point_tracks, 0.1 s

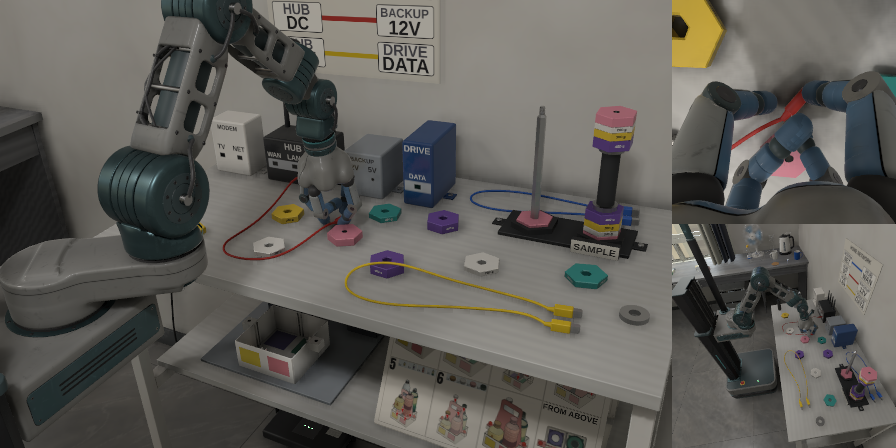R -3 -11 1351, 16 80 58, 86 18 -47, 20, tips 0 -22 157, 37 0 157, 0 16 158, 18 0 124. Base. Camera 1442, -7 -88 -47
0: (323.4, 165.5, 1.281)
1: (324.9, 215.7, 1.361)
2: (342.4, 219.3, 1.342)
3: (0.000, -0.022, 0.157)
4: (0.037, 0.000, 0.157)
5: (0.000, 0.016, 0.158)
6: (0.018, 0.000, 0.124)
base: (0.000, 0.000, 0.000)

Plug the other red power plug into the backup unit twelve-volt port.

0: (323.8, 165.9, 1.283)
1: (324.5, 216.0, 1.363)
2: (343.4, 219.9, 1.343)
3: (0.000, -0.023, 0.158)
5: (0.000, 0.020, 0.159)
